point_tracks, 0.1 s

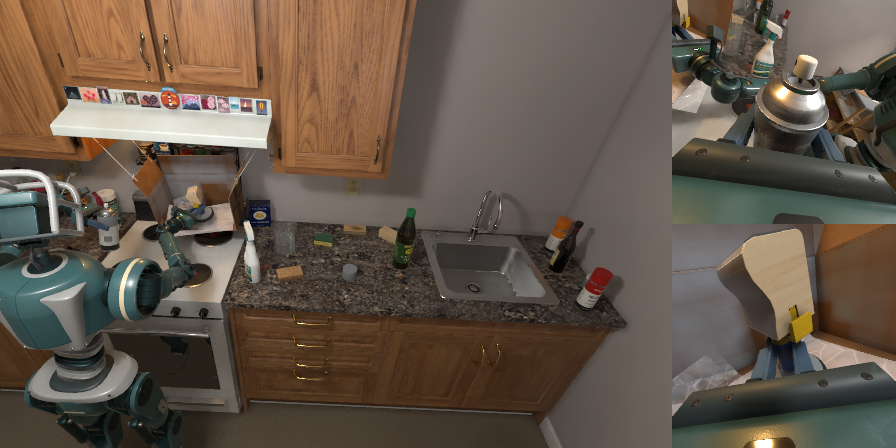R -636 -85 1692, 52 -58 63, 86 31 -41, 20. L -876 0 1403, 91 40 11, -4 36 -93, 66. Base. Camera 2058, 6 -82 -56
0: (179.7, 219.8, 1.617)
1: (196.8, 203.8, 1.700)
2: (202.8, 206.3, 1.684)
10: (80.1, 210.7, 1.390)
11: (103.5, 227.1, 1.363)
12: (117.3, 219.1, 1.444)
base: (0.000, 0.000, 0.000)

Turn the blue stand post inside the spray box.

0: (177.9, 218.7, 1.623)
1: (199.2, 205.2, 1.699)
2: (201.7, 206.7, 1.689)
10: (79.8, 210.5, 1.389)
11: (104.1, 226.5, 1.367)
12: (116.3, 219.4, 1.438)
